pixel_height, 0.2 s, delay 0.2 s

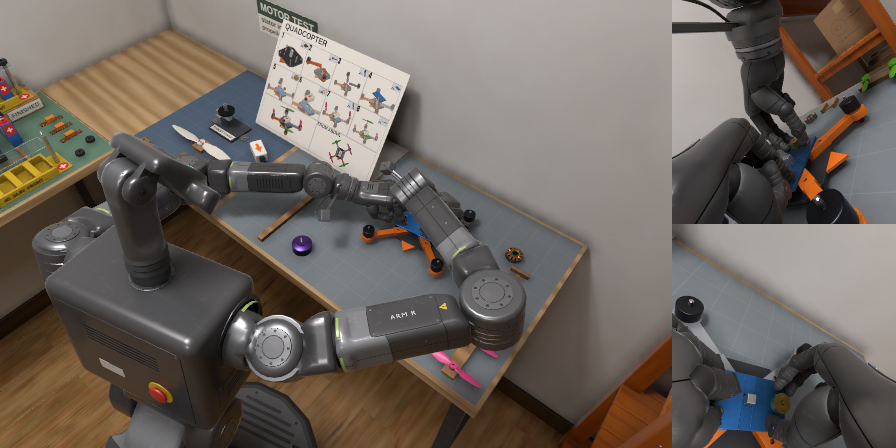R 225 892 757, 0 100 -1, 81 0 58, 28, tips 15 25 124, 24 68 126, 6 68 125, -10 41 62, -21 39 57. L 154 901 784, 59 80 -10, -79 60 14, 0, tips 21 -44 80, 17 -51 125, 6 -43 74, -10 -40 66, -22 -38 60. Base. Camera 935, 0 76 65, 100 0 0

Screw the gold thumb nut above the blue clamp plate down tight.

R433226042501411500498t501500500i500500500m500499500r500500503l500500502 L400224020500500502500t500500500i499499500m500500501r500500500l500500500 B500500500
